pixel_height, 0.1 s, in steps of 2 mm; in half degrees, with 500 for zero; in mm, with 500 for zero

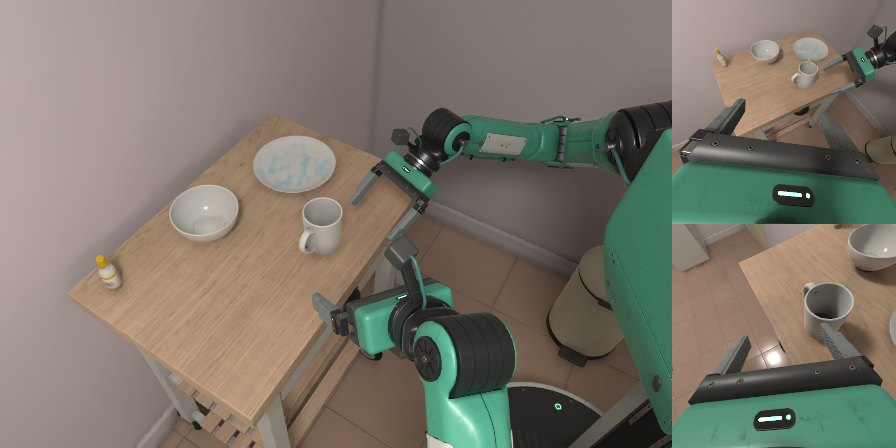R 76 752 651, -64 60 -48, -60 0 80, 104. L 36 565 364, -40 58 71, 90 13 41, 110. Camera 1743, 0 77 64, 100 0 0

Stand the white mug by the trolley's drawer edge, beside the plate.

R363207495499505501500 L362289589500500500500
